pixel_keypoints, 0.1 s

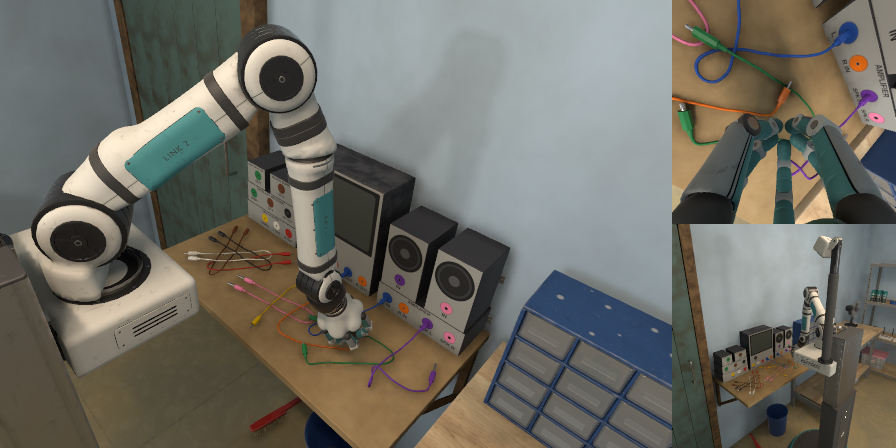R 39 259 1029, 29 59 75, 73 37 -57, 15, tips 0 -16 147, 15 -5 146, 9 13 146, -9 13 147, -14 -5 147. Base. Camera 853, 7 -83 -55

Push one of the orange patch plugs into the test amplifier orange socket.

R500647487507660500521675499t500500500i500499500m500500500r500500500l500500500 B500500500
